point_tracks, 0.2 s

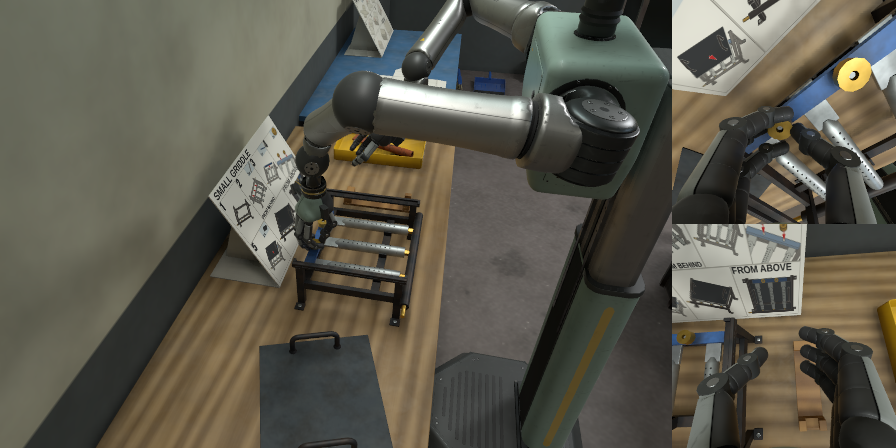R 64 -193 1443, -59 54 60, 21 -61 76, 37, tips 0 -28 145, 23 26 147, 0 27 147, -23 26 147. L -49 42 1280, 2 79 61, 85 -34 41, 23, tips 0 16 144, 23 1 140, 0 -25 147, -23 1 140. Base. Camera 933, -1 -79 -62
0: (385.3, 127.4, 1.371)
1: (355.9, 160.2, 1.421)
2: (359.5, 149.9, 1.465)
3: (0.000, -0.028, 0.145)
4: (0.023, 0.026, 0.147)
5: (0.000, 0.027, 0.147)
6: (-0.023, 0.026, 0.147)
10: (313.5, 200.7, 1.207)
11: (322.8, 236.8, 1.289)
12: (308.1, 242.8, 1.271)
13: (0.000, 0.016, 0.144)
14: (0.023, 0.001, 0.140)
15: (0.000, -0.025, 0.147)
16: (-0.023, 0.001, 0.140)
base: (0.000, 0.000, 0.000)

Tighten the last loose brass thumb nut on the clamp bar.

0: (385.2, 127.4, 1.371)
1: (355.8, 160.2, 1.421)
2: (359.4, 149.9, 1.465)
4: (0.023, 0.025, 0.146)
5: (0.000, 0.026, 0.147)
10: (312.1, 200.9, 1.206)
11: (319.1, 238.5, 1.283)
12: (308.7, 241.3, 1.275)
13: (0.000, -0.007, 0.133)
14: (0.023, 0.000, 0.141)
15: (0.000, 0.006, 0.135)
